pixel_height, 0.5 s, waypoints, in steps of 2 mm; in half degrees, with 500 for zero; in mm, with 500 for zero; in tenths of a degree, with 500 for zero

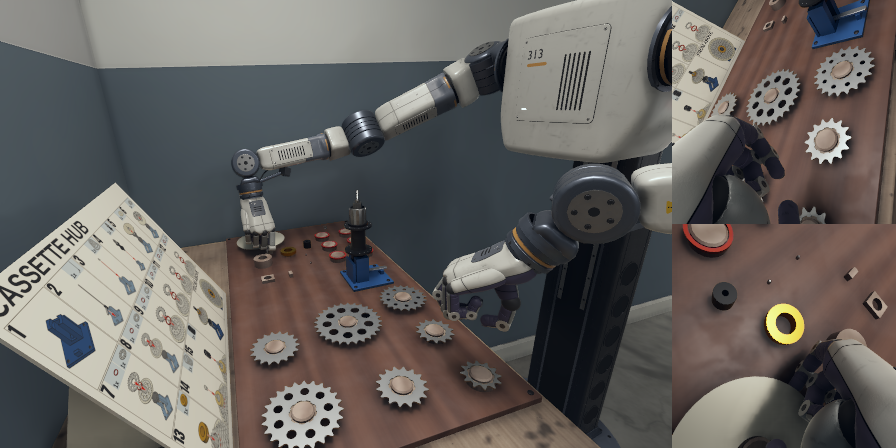R -214 369 874, -18 92 35, 44 39 -81, 28, tips 16 18 106, 16 78 108, 6 44 74, -10 40 66, -22 39 60. L 175 308 410, 0 100 0, 86 0 -51, 10, tips 17 -29 106, 18 -65 107, 6 -43 74, -10 -40 66, -22 -39 59. Base. Camera 1210, -2 34 94, 100 5 0

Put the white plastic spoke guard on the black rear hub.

R262241423511500506499t500500500i500498500m500500501r500500500l500500500 L470324451500500500499t500500499i500500500m500500499r500500499l500500500 B500500500
